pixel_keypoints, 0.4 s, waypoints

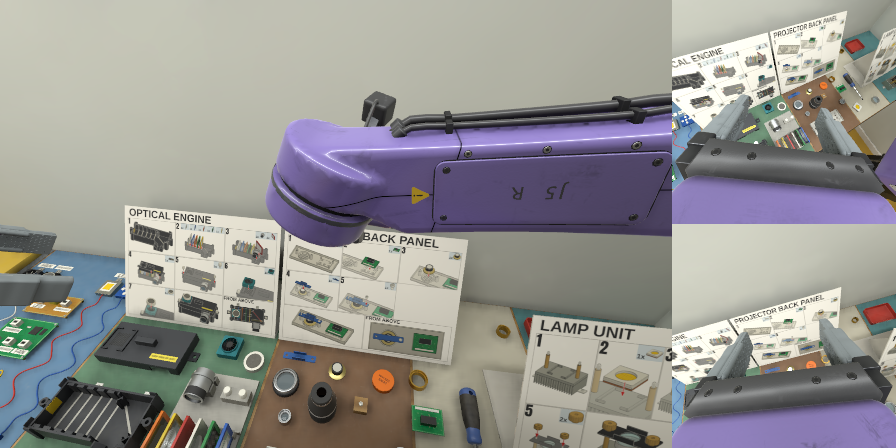R 39 -24 422, 21 3 98, 96 17 -21, 94. L -342 47 361, 54 18 82, 70 45 -56, 94. Base. Head -4 37. Camera 703, 0 -80 -60

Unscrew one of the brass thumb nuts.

R513457502 L093541505224598504207523503 B500500380
